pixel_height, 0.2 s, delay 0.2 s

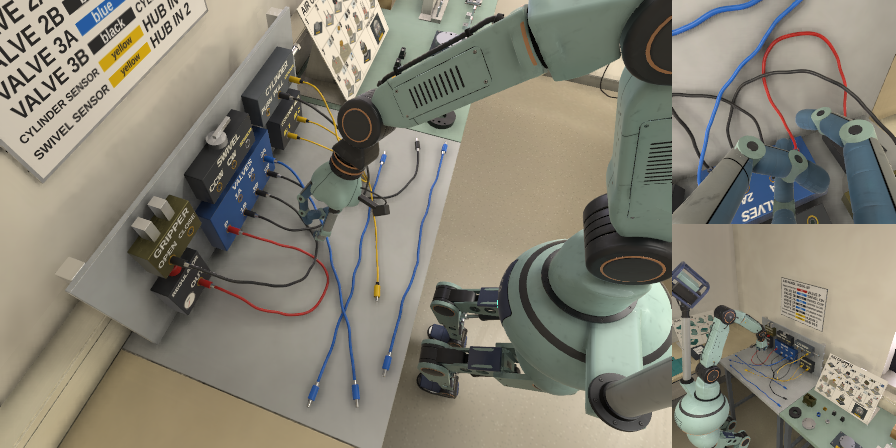R -29 630 376, -33 93 -18, -80 -37 -47, 31, tips 0 28 103, 18 11 147, -18 11 147. Base. Camera 787, 1 86 51, 100 -1 0

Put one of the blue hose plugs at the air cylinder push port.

R326260142500465498499t500500500i500500501m500500500
